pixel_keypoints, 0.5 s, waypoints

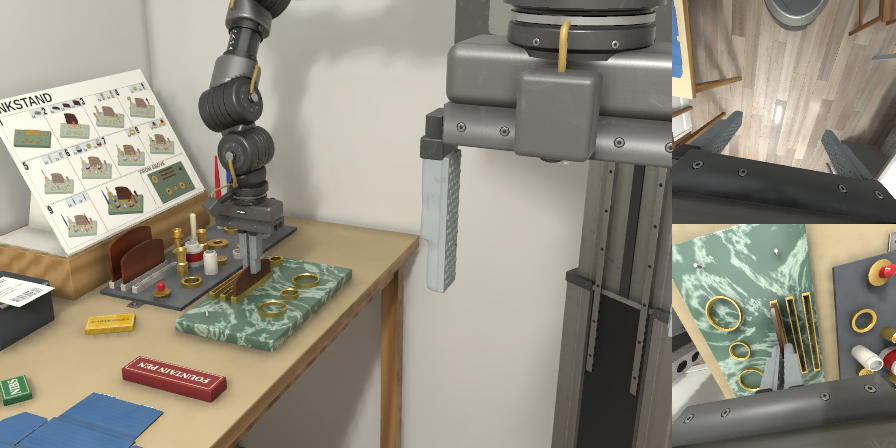R -148 72 1356, 1 94 35, -91 -14 39, 4. L 112 31 393, 1 94 34, 89 15 -43, 110. Base. Camera 1398, -1 -94 -34

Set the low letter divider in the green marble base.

R412463500425562498406557502 L739233500 B500500500
